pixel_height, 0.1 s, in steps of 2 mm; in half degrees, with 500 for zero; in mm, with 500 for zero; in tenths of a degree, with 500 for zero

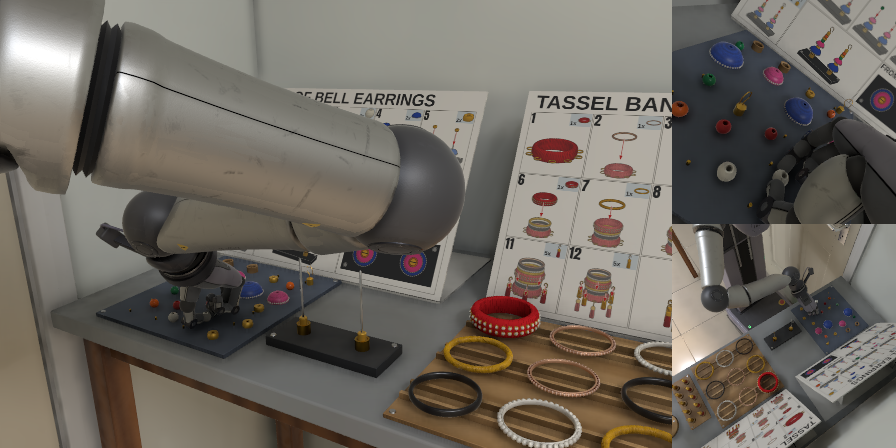R -177 338 701, -21 96 15, 59 0 81, 3, tips 14 27 90, 15 49 91, 6 36 58, -8 34 52. Base. Camera 1143, -1 29 96, 100 3 0

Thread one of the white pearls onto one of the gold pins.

R210303415500500500498t500503499i500497499m500500499r500501498 B500500500
